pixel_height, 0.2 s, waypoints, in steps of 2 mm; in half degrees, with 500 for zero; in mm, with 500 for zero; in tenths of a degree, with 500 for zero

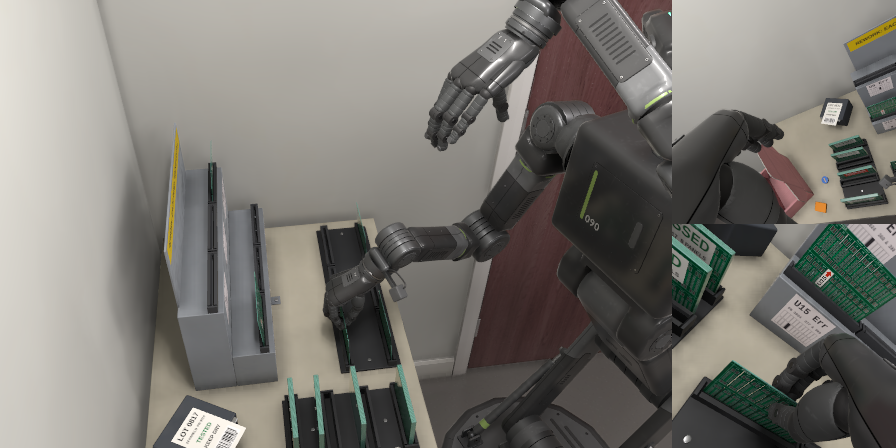R 18 1076 887, -1 100 0, -99 -1 -15, 0, tips 15 41 124, 24 53 125, 6 53 125, -10 40 65, -21 39 59. L 188 508 777, 0 100 0, 91 0 42, 96, tips 15 12 123, 21 -106 124, 4 -106 125, -13 -107 122, -28 -104 102. Base. Camera 1960, 0 67 74, 100 0 0

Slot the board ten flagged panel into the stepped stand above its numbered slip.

R343320442t502516493i498492497m499493496r500500496l501501496 L468123726 B500500500
